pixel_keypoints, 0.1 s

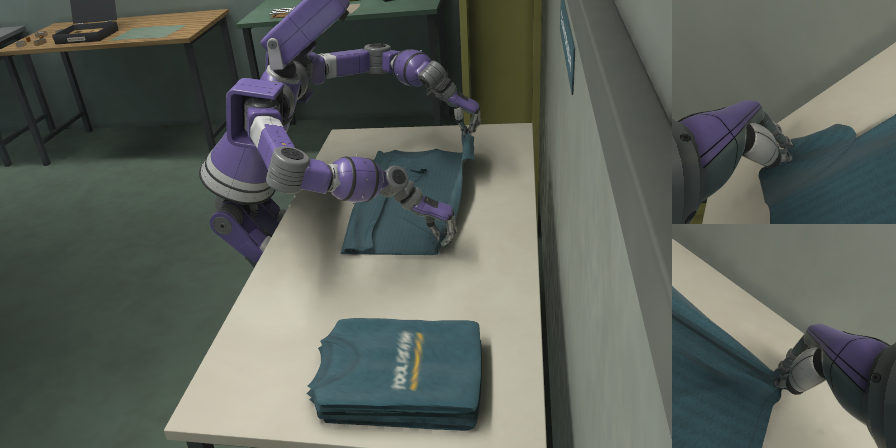R 295 37 1898, 24 85 46, 95 -10 -31, 0, tips 15 37 125, 21 50 126, 4 49 125, -13 47 122. L 429 -297 2260, 14 86 49, -97 1 26, 0, tips 14 -40 125, 22 -50 126, 2 -50 126, -12 -47 122. Base. Camera 1858, -13 -86 -50

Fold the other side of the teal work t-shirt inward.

R595460500600518500607516499t505539479i497476488m501489494r500500500 L618305501617358501623357501t507461479i496524487m504512494r500499500
